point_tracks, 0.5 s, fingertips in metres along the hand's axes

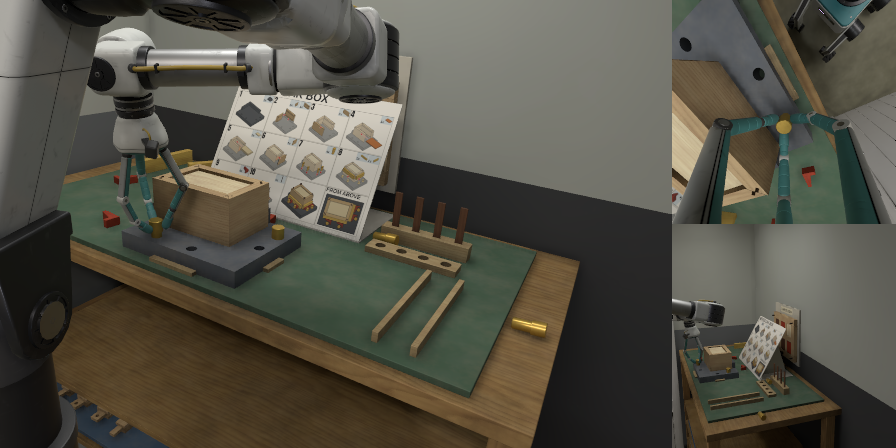R -324 -2 937, -2 86 50, -100 -1 -2, 19, tips 0 -15 200, 14 9 200, -14 8 200. Base. Camera 456, 8 -92 -39
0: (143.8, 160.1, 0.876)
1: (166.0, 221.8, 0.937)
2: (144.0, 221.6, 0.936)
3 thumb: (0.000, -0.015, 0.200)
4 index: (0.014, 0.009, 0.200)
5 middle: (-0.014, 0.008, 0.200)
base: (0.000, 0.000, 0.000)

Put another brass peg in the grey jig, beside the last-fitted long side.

0: (144.3, 166.3, 0.880)
1: (162.4, 227.3, 0.941)
2: (148.6, 227.2, 0.940)
3 thumb: (0.000, -0.010, 0.198)
4 index: (0.005, 0.003, 0.197)
5 middle: (-0.005, 0.004, 0.197)
